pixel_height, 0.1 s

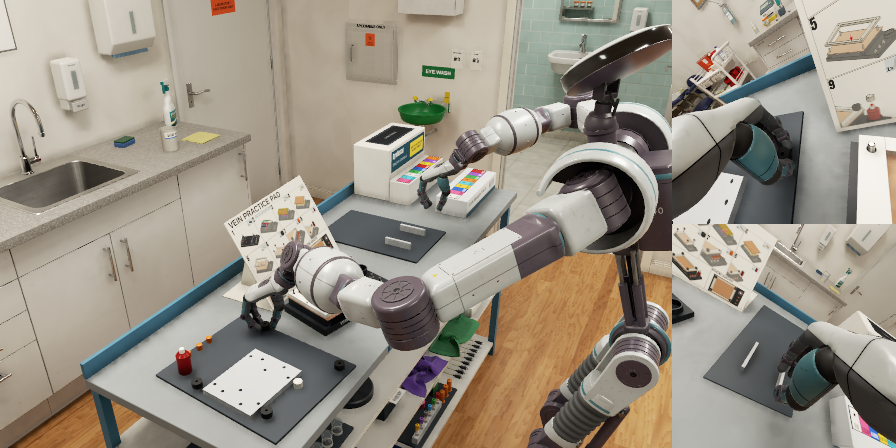R 314 860 1887, 0 100 -1, -83 0 56, 24, tips 21 35 153, 30 80 155, 6 80 154. L -226 990 1392, 0 100 0, 99 0 -10, 17, tips 22 -39 153, 34 -75 155, 9 -77 154. Base. Camera 1023, -1 44 90, 100 3 0

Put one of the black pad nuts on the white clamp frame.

R432203164500500500501t500499500i500500500m500499500 L264315056500500500485t500485496i498508497m500507497 B500500500
